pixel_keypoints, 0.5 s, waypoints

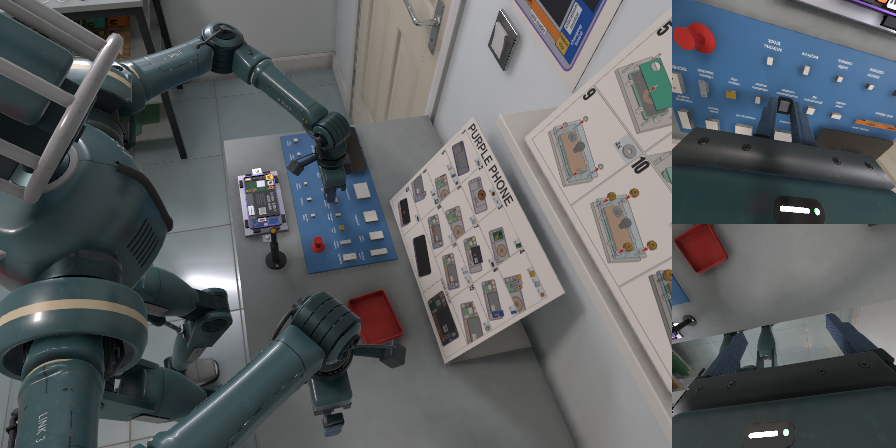R -19 230 719, -4 57 82, 22 81 -55, 110. L -15 -73 1209, -3 56 83, -22 -81 54, 19. Base. Camera 1004, 4 -57 -82

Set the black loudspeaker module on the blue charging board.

R487696500 L446422468448463469449480472 B500500500
